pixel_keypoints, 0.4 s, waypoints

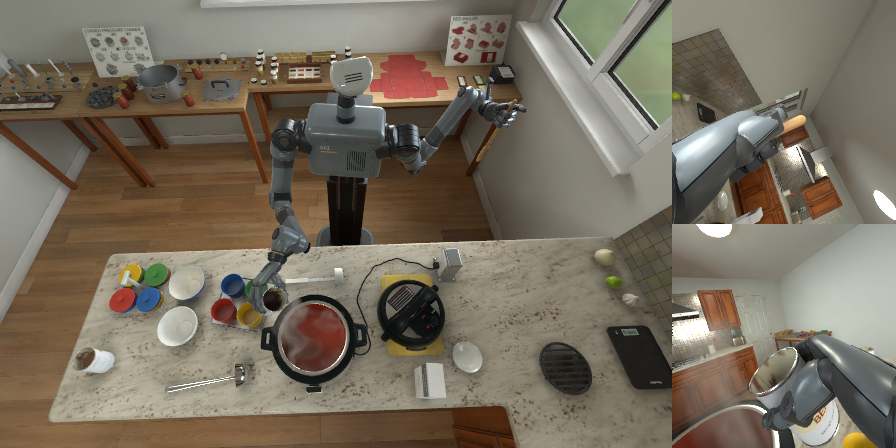R -202 257 963, 26 97 4, -82 24 -51, 62, tips 17 3 124, 27 80 125, 6 83 125, -16 85 121. L 577 -364 1054, -49 51 -70, -85 -45 27, 0, tips 57 -99 77, 25 -46 57, 6 -44 53, -14 -42 47. Base. Camera 1272, -1 -51 -86

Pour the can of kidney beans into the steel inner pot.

R432592460452639471433653470t501524500i499484498m500491499r500495499 L667330500i500499499m500497499r500499499 B500500500
